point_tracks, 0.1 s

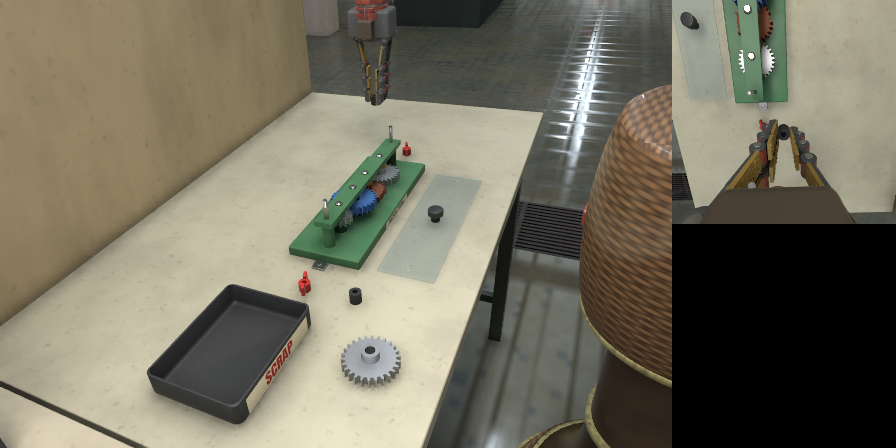R 87 -292 1177, 8 83 54, -91 -17 39, 18. Base. Camera 571, -8 -83 -55
0: (371.8, 36.4, 1.111)
1: (382.0, 92.3, 1.170)
2: (366.3, 91.1, 1.184)
base: (0.000, 0.000, 0.000)

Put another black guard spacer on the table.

0: (367.9, 51.0, 1.159)
1: (376.0, 103.8, 1.219)
2: (363.9, 102.6, 1.231)
